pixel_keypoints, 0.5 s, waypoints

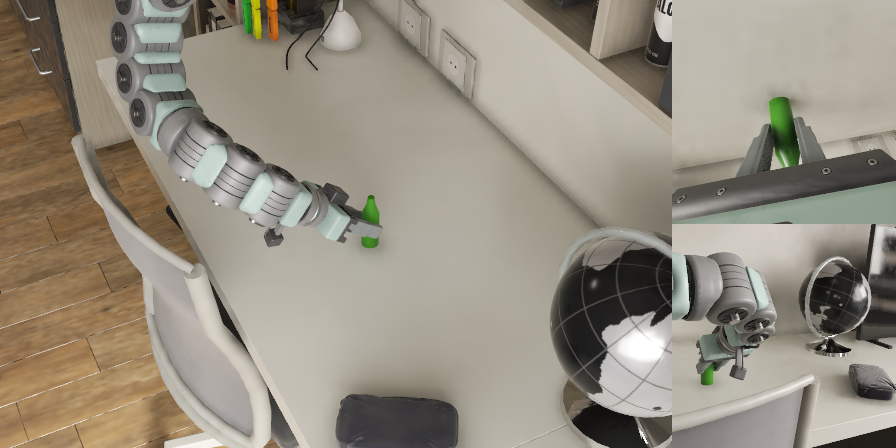R 55 1 1774, 63 18 76, -58 -54 61, 30. Base. Camera 1228, 0 -75 -67

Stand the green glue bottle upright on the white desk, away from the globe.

R486479500541515497519484503 B500500500
